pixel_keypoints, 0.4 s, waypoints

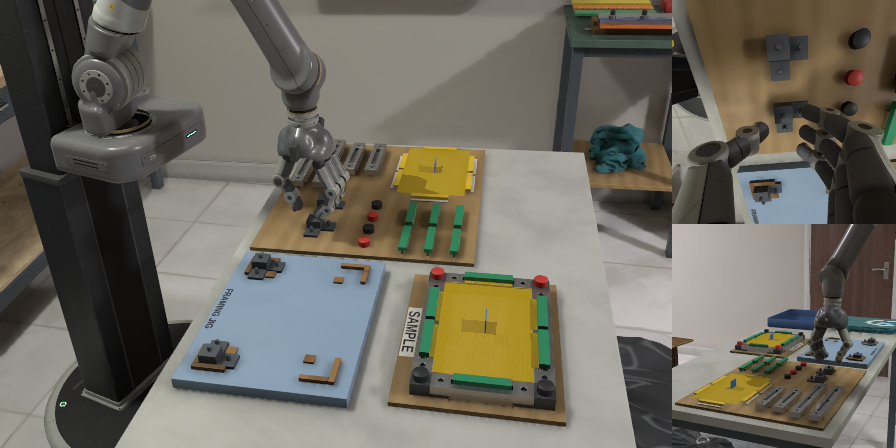R -50 -44 1490, 7 87 49, 94 10 -32, 40, tips 0 -33 176, 30 30 178, 0 31 178, -30 30 178. Camera 782, -5 -86 -50

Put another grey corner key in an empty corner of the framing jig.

R470401507463477507487481509t500501500i500500500m500500500r500500500
